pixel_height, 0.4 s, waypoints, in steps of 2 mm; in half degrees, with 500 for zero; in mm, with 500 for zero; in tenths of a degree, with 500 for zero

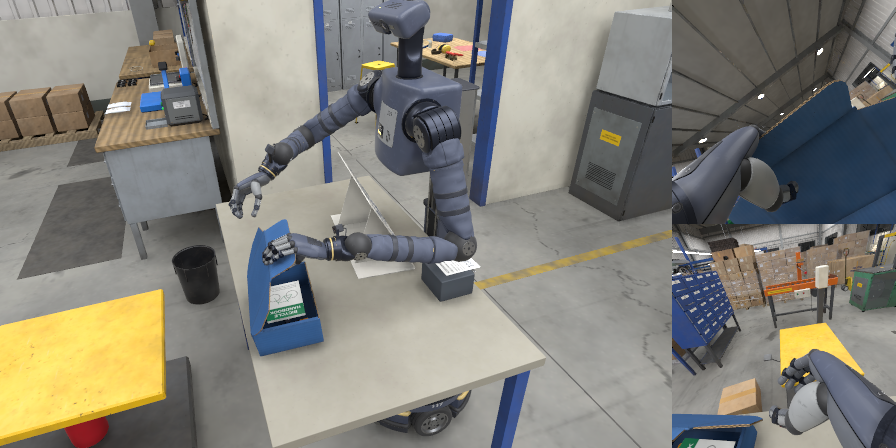R -304 671 1210, -2 71 -71, -100 0 3, 31, tips 15 24 125, 21 70 126, 4 70 126, -12 71 121, -27 73 109. L -192 685 966, -82 55 -17, 54 84 10, 34, tips 15 -24 124, 21 -74 126, 4 -74 126, -13 -75 122, -27 -77 108. Base. Camera 1720, -2 51 86, 100 5 0

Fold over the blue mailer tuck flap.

R244213524500500500499t500500500i500500500r500500500l500500500 L272266511502500497493t500501500i500508499m500507498r501508499l501503501 B500500500
